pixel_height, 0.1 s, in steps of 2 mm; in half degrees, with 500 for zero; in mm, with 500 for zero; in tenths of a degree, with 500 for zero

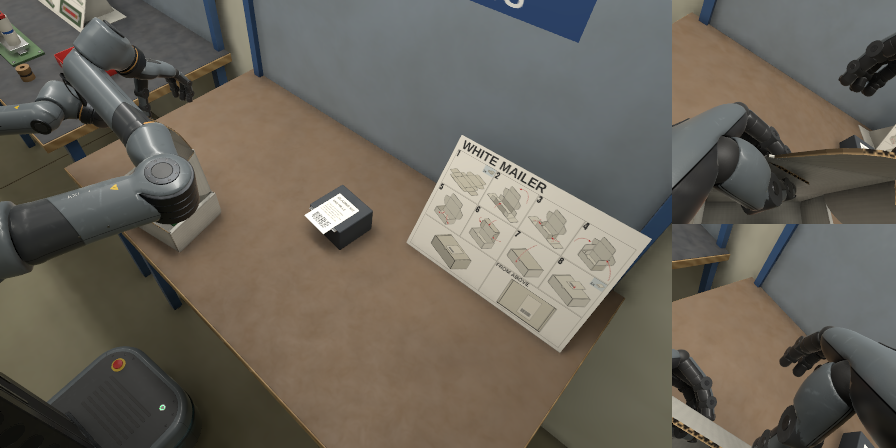R -407 665 899, -4 100 -6, 54 7 84, 80, tips 17 0 124, 28 96 125, 6 97 124, -17 97 121. L -471 762 896, 72 35 -59, -51 -31 -80, 5, tips 12 -33 123, 24 -52 122, 6 -59 123, -14 -65 121. Base. Camera 1811, 0 78 63, 100 0 0

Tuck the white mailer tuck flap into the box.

R160105572500501500510t499491498i500500500m500500500r500500500 L148134525497500502495t512470487i500502499m500510495r500508498 B500500500
